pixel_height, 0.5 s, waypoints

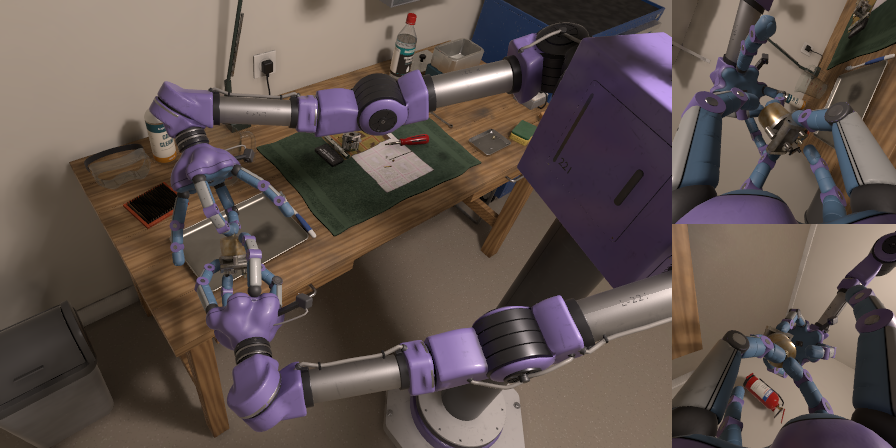R -127 718 590, 46 54 -71, -14 -74 -66, 3, tips 0 -11 163, 115 0 177, -1 12 163, -116 0 177. L -116 748 547, -28 2 96, 91 32 26, 38, tips 0 28 176, 60 0 179, -17 -30 177, -59 0 178. Camera 993, 8 75 66, 99 -10 0

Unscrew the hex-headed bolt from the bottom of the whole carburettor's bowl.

R238226286497504504497t500523478i501500500m501465464r499500499 L235254255502501500485t500472484i500500500m516551458r500500500
